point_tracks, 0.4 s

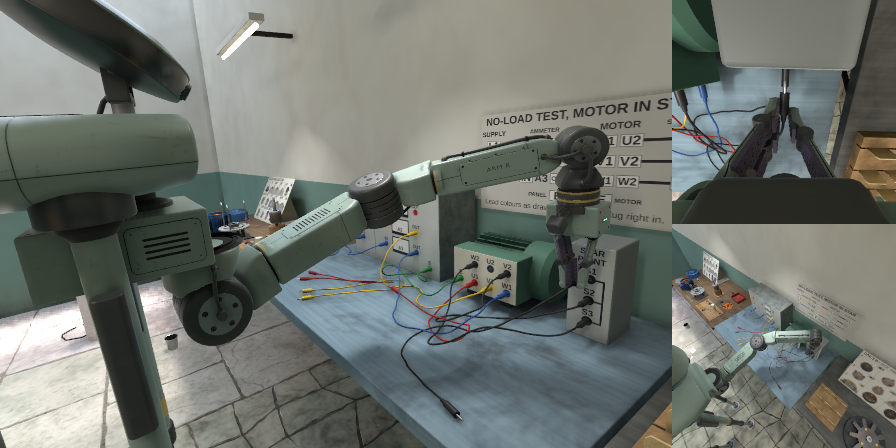R 454 101 666, 16 95 27, 54 15 -83, 11. Base. Camera 437, -8 -97 -23
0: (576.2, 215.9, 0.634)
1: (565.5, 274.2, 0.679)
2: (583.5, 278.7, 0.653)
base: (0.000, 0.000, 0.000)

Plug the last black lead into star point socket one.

0: (576.7, 216.9, 0.635)
1: (569.2, 275.7, 0.676)
2: (580.9, 278.7, 0.659)
